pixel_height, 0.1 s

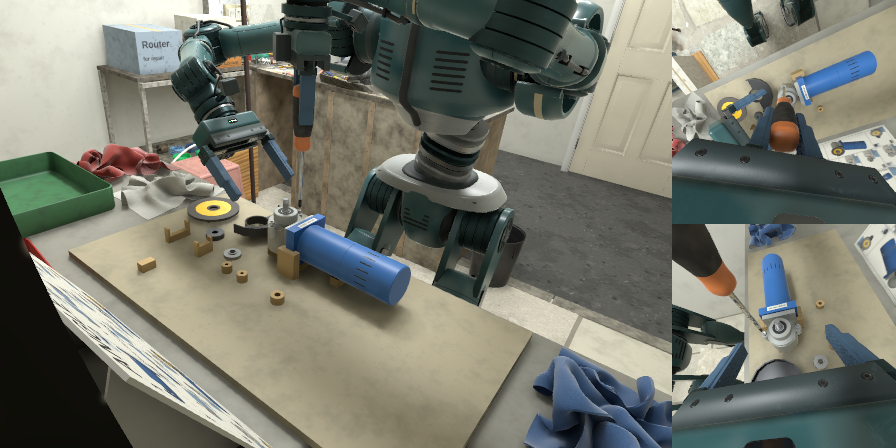R -101 302 695, 61 64 -47, -61 0 -79, 110. L -37 185 697, 0 100 0, 28 0 -96, 29. Base. Camera 438, 3 47 88, 100 -7 0

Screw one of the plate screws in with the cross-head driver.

R261181135 L302112254500447500471 B500500500
